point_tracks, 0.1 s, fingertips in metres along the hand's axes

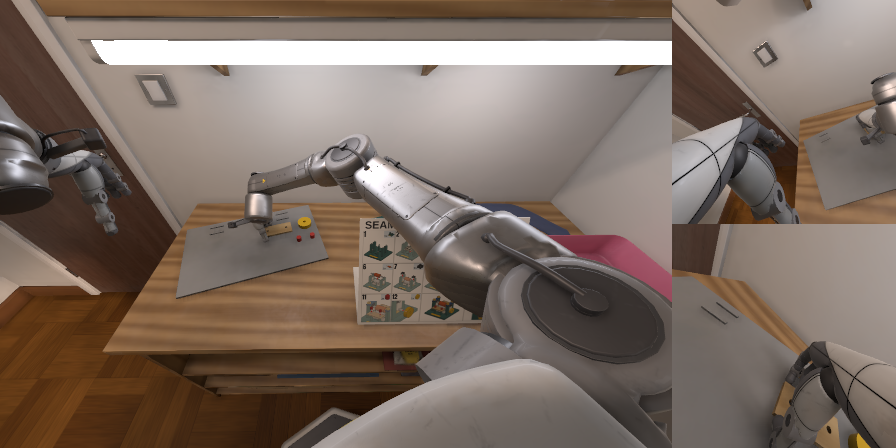R -272 33 881, 0 71 71, -31 -67 67, 31, tips 14 18 122, 16 83 123, 7 47 80, -11 44 71. L -422 -32 448, 0 72 70, 50 60 -62, 104, tips 9 10 133, 25 -112 135, 6 -113 135, -11 -113 131. Base. Head -30 44. Camera 653, 0 -71 -70
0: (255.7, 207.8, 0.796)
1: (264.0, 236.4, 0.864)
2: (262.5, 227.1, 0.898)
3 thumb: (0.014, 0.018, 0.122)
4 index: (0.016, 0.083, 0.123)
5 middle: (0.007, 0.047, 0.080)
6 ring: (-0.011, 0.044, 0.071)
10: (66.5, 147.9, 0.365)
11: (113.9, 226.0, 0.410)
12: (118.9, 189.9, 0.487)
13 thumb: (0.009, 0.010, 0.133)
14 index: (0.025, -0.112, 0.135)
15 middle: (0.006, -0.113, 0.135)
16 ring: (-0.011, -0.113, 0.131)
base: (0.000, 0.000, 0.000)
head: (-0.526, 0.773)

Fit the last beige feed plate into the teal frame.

0: (256.1, 209.3, 0.800)
1: (264.4, 237.5, 0.867)
2: (263.0, 228.7, 0.900)
3 thumb: (0.014, 0.020, 0.123)
4 index: (0.017, 0.078, 0.124)
10: (66.9, 147.9, 0.366)
11: (114.1, 225.8, 0.411)
12: (119.1, 189.8, 0.488)
